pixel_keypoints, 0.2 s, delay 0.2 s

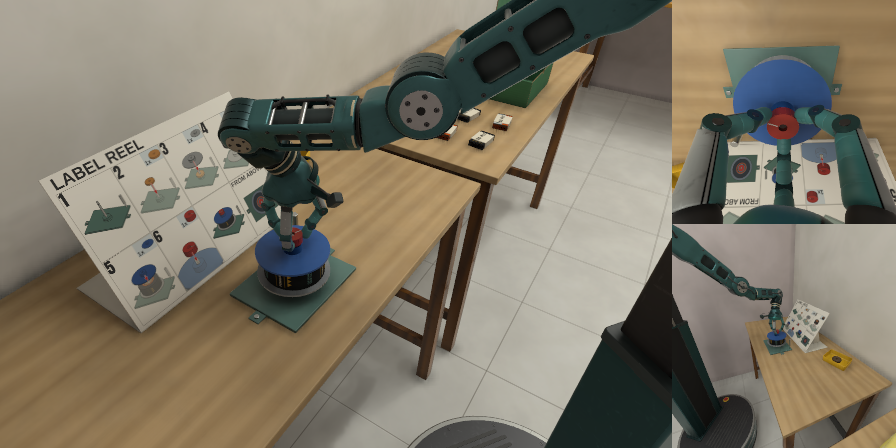R -80 20 886, -4 78 63, -91 23 -34, 31, tips 0 -25 151, 20 12 151, -21 12 151. Base. Camera 687, 1 -79 -62

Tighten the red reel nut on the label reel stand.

R454432500463519482447508518t500507497i491495496m509494496
